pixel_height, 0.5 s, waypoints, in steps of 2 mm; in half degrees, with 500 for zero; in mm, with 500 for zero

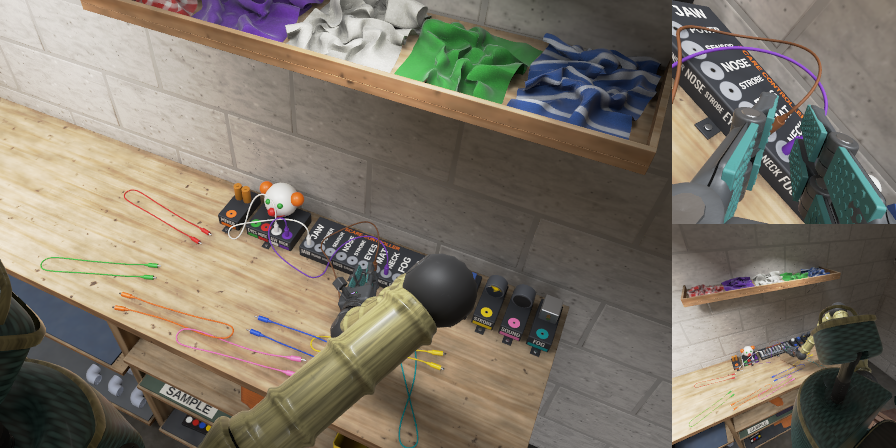R 74 1299 978, 21 30 93, 91 -42 -7, 22. Camera 2249, 0 75 66, 100 0 0

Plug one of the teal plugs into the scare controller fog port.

R369279485454458468500
